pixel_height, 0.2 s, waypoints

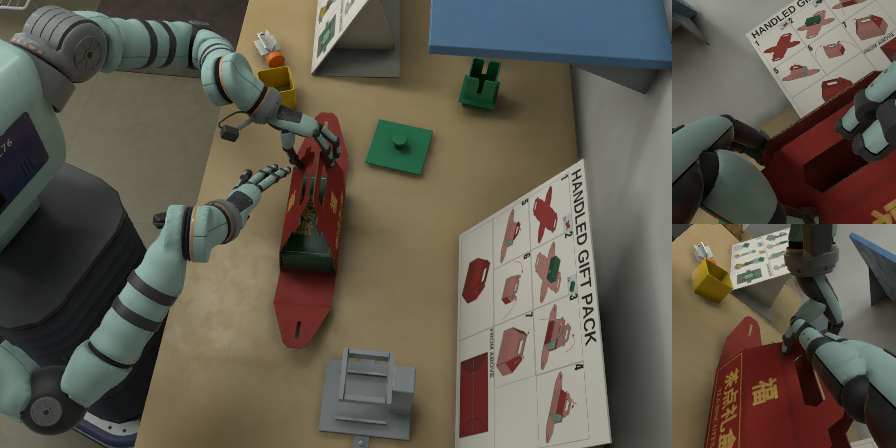R -151 935 572, 13 97 19, 54 -23 81, 25, tips 47 87 62, 23 121 81, 3 129 86. L -59 944 685, 21 94 -27, -97 23 4, 43, tips 14 -17 105, 17 -71 107, 4 -74 105. Base. Camera 1090, -2 86 51, 100 2 0

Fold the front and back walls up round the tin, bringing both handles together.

R265209155510509493500t499500500i500499501m500500500 L311163141500498494465t501476492i500521495m500515498 B500500500
